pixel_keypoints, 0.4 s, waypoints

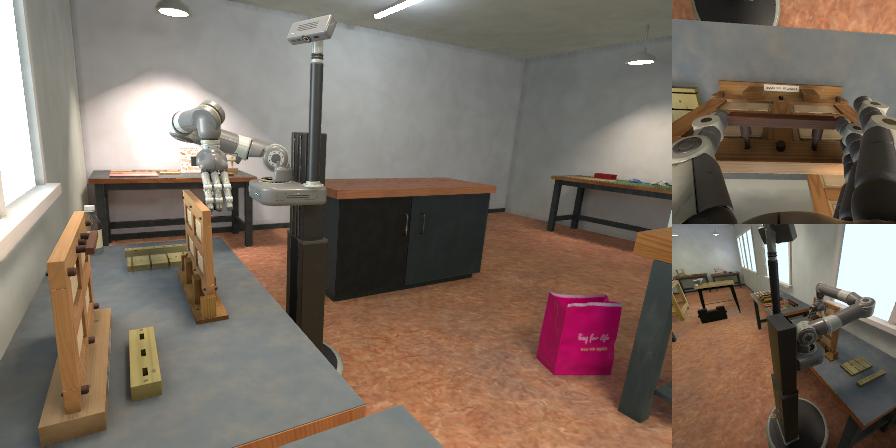R -415 -78 1333, -1 98 22, 47 20 -86, 138, tips 0 -84 176, 30 95 176, 0 77 179, -30 94 176. Base. Camera 567, 5 -97 -22

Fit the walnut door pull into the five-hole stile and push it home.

R373411496371460492379470500t500516504i500500500m500476503r500500500 B500500500
